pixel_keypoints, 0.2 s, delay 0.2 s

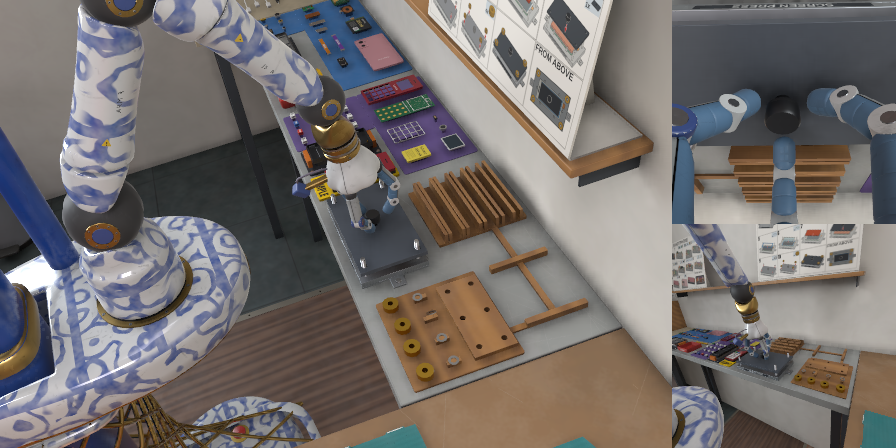R 63 -18 1165, 34 65 68, 22 -76 62, 38, tips 0 -27 147, 24 13 146, -23 13 146. Base. Camera 1695, -17 -72 -68

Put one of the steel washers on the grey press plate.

R510395487530490486536450489t500499499i500500500m499500500
